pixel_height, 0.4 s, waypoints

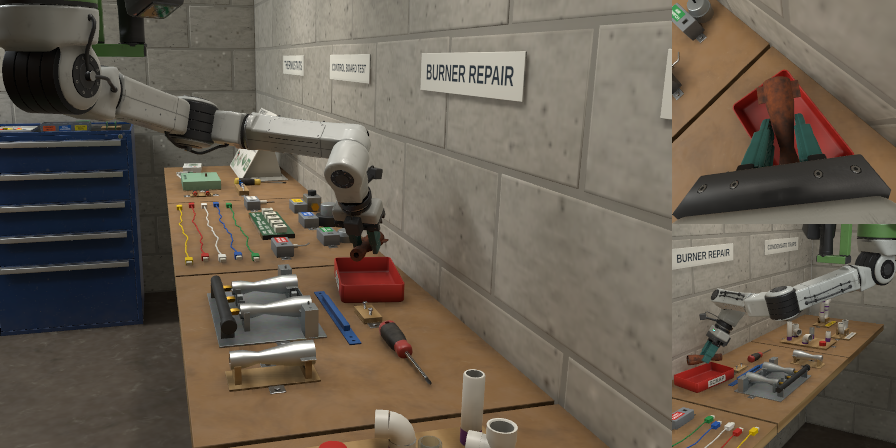R 69 385 1408, 21 83 52, 93 0 -37, 31. Base. Camera 481, 0 23 97, 100 -1 0

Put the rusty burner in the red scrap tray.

R365256070499499501469 B500500500
